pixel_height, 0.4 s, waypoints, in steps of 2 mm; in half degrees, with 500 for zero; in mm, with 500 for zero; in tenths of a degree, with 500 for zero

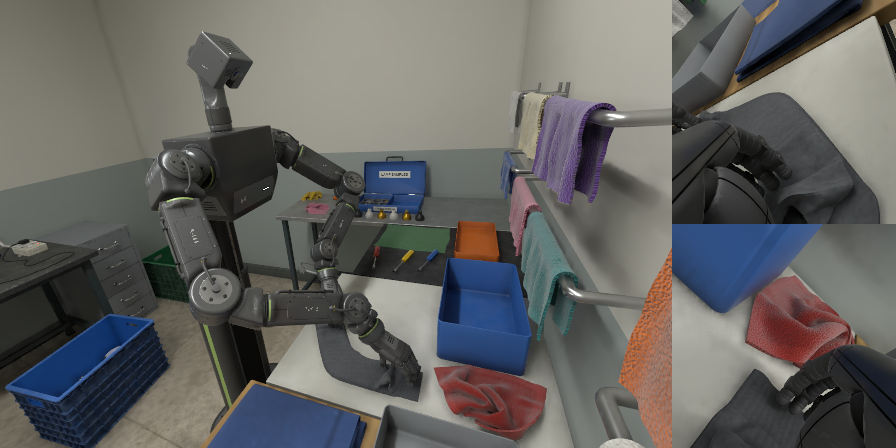R 92 617 554, 3 100 -1, 93 -3 -38, 50, tips 13 8 104, 17 70 105, 3 71 105, -11 71 102, -23 73 91. L -76 617 770, 0 100 -3, -17 3 98, 50, tips 13 -8 104, 18 -71 105, 3 -71 105, -11 -71 102, -24 -73 91. Base. Camera 1447, -4 38 93, 100 9 0

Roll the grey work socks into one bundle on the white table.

R398362439500500500499t500500500i500500500m500500500r500500500l500500500 L326299436500500500501t500500500i499499500m500500500r500501500l500500500 B500500500
